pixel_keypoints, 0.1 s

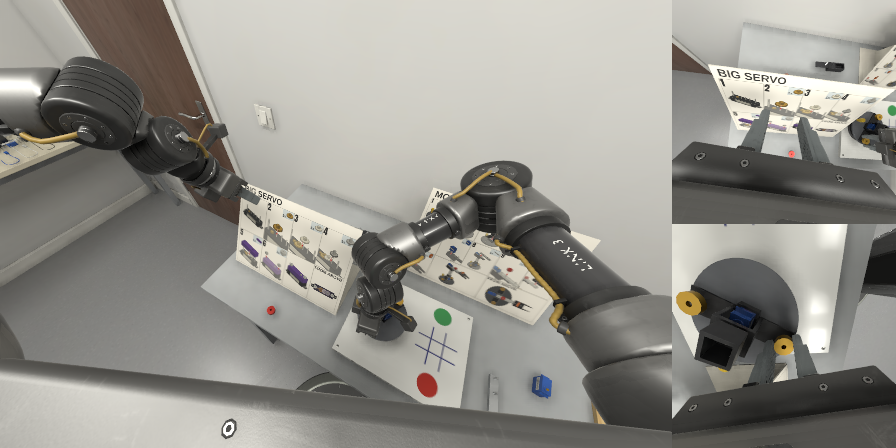R 84 265 609, -1 64 77, -31 73 -61, 25. L -214 -70 542, 28 24 93, 82 44 -37, 40. Base. Head 5 50. Camera 726, 0 -64 -77

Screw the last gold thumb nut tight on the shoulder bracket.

R536619501535632500524655501 L371422500 B500500500
